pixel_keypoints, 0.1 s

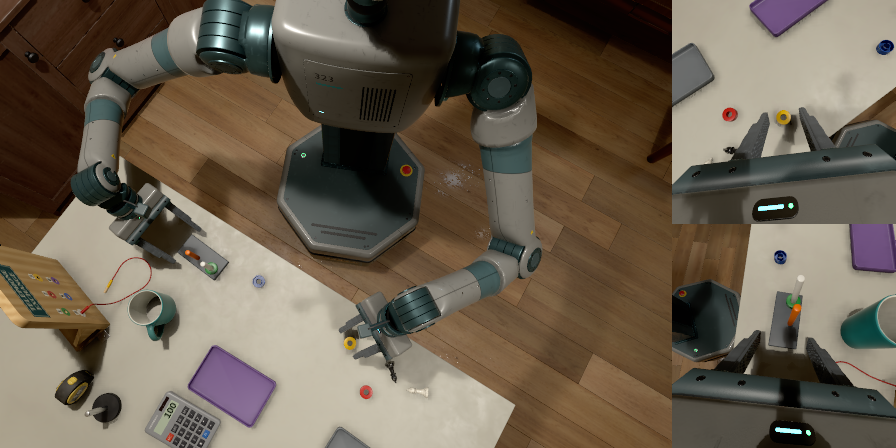R -375 45 1099, 40 48 78, -58 79 -19, 86. L 38 272 1044, -43 44 79, -49 -85 20, 56. Base. Camera 1120, 0 -23 -97

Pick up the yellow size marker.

R312491503 L540654503 B500500500
